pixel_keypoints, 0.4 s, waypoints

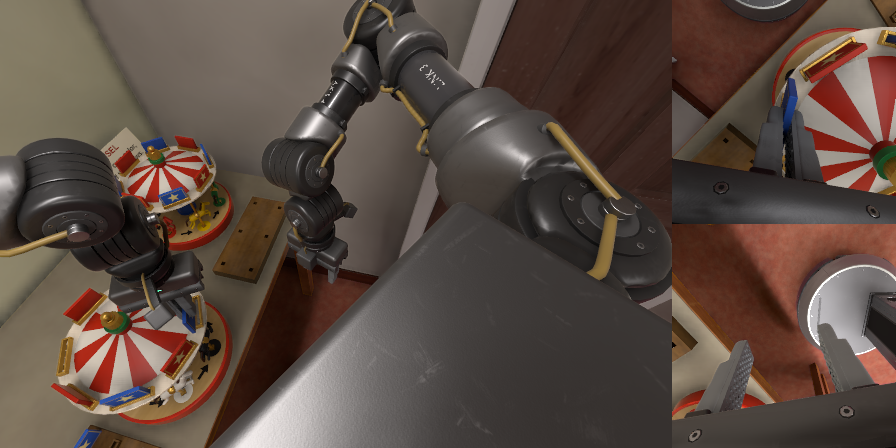R -36 98 651, 0 60 80, 84 43 -32, 57. L -257 147 514, 3 66 75, -94 27 -20, 5. Base. Camera 761, 0 -60 -80

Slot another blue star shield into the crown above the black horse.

R480520500 L323562601348617586359612584 B500500500
